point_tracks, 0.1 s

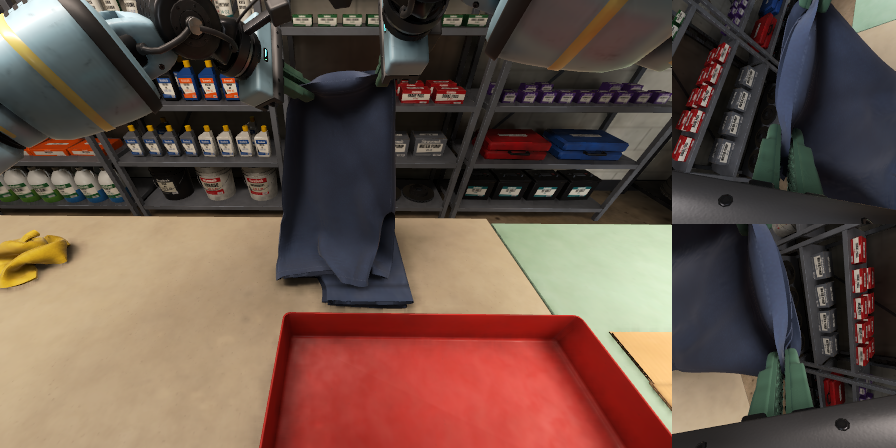R 77 -243 428, -7 2 100, -5 -100 1, 5. L -54 -238 467, 60 -1 80, 4 100 -1, 8. Base. Head 0 40. Camera 1350, 0 -77 -64
0: (407.2, 15.0, 0.309)
1: (382.4, 81.9, 0.428)
2: (381.7, 67.0, 0.428)
10: (246.0, 56.4, 0.371)
11: (305.1, 97.5, 0.466)
12: (304.5, 81.9, 0.467)
base: (0.000, 0.000, 0.000)
head: (0.001, 0.698)

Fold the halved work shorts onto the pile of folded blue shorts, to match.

0: (411.8, 22.5, 0.326)
1: (385.4, 81.7, 0.445)
2: (384.8, 69.8, 0.445)
10: (254.8, 59.2, 0.384)
11: (309.9, 96.2, 0.481)
12: (309.2, 82.6, 0.481)
